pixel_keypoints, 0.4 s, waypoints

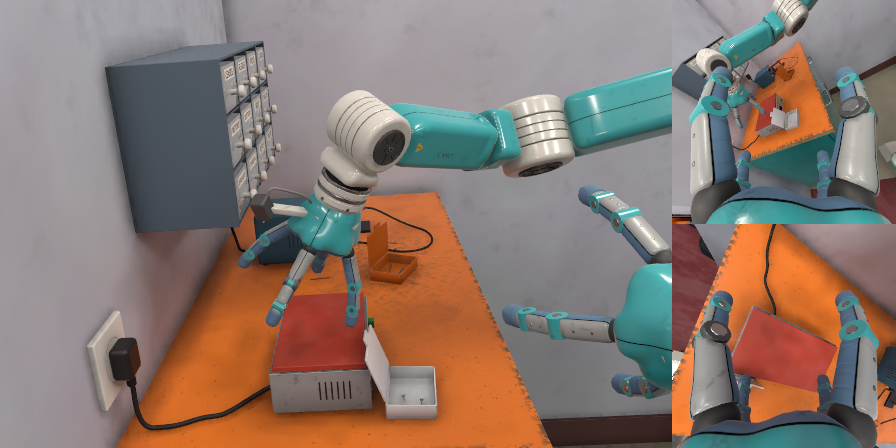R -45 78 763, -37 82 43, 30 -32 90, 126, tips 0 -73 123, 73 0 123, 0 73 123, -73 0 123. L 202 50 470, -11 -10 99, 97 -23 8, 126, tips 0 73 123, 73 0 123, 0 -73 123, -73 0 123. Camera 465, -7 -94 -32

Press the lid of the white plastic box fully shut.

R534498505475662505512583504t500500500i500500501m500499500r500500500
